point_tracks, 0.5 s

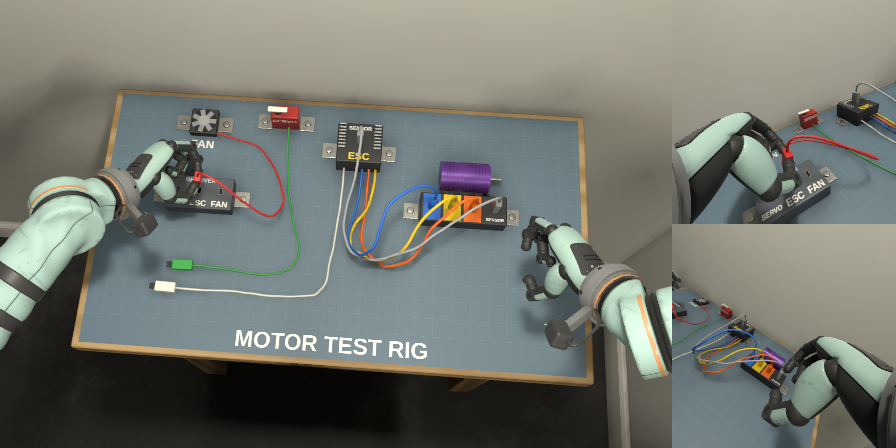R 219 47 846, -39 24 89, -1 -97 25, 16, tips 14 19 91, 14 59 92, 5 36 62. L -183 -61 982, 59 24 78, -13 97 -20, 4, tips 15 -27 90, 15 -49 92, 5 -38 53. Base. Camera 979, -1 -31 -95
0: (596.4, 240.8, 0.740)
1: (524.3, 278.5, 0.842)
2: (522.0, 248.0, 0.851)
3: (0.014, 0.019, 0.091)
4: (0.014, 0.059, 0.092)
5: (0.005, 0.036, 0.062)
10: (127.3, 149.6, 0.889)
11: (197.6, 186.1, 0.979)
12: (200.6, 169.0, 0.984)
13: (0.015, -0.027, 0.090)
14: (0.015, -0.049, 0.092)
15: (0.005, -0.038, 0.053)
base: (0.000, 0.000, 0.000)

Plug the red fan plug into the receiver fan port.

0: (596.8, 241.0, 0.739)
1: (524.7, 278.9, 0.842)
2: (522.3, 248.0, 0.851)
3: (0.015, 0.019, 0.091)
4: (0.013, 0.059, 0.092)
10: (123.8, 154.3, 0.910)
11: (200.8, 187.9, 0.990)
12: (202.1, 174.2, 0.996)
13: (0.016, -0.035, 0.086)
14: (0.017, -0.041, 0.087)
15: (0.005, -0.037, 0.053)
